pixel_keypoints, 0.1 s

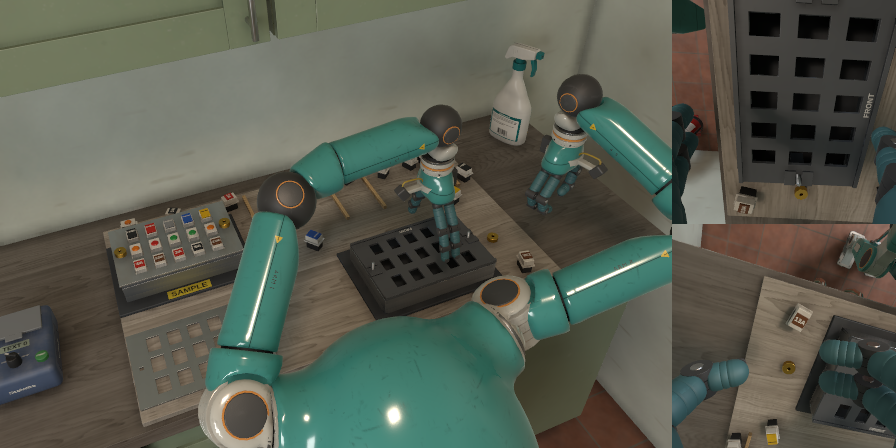R 418 -42 1216, 2 75 66, -75 45 -49, 46, tips 0 -32 130, 12 31 131, -12 31 131. L 185 10 1220, 3 76 65, -39 -59 70, 126, tips 0 76 146, 12 -74 147, -12 -74 147. Base. Camera 1880, -3 -75 -66

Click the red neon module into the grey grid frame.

R726391500727449507697484493t500476515i500526515m500526515 L598433500577475499612540502t500500500i500500500m500500500
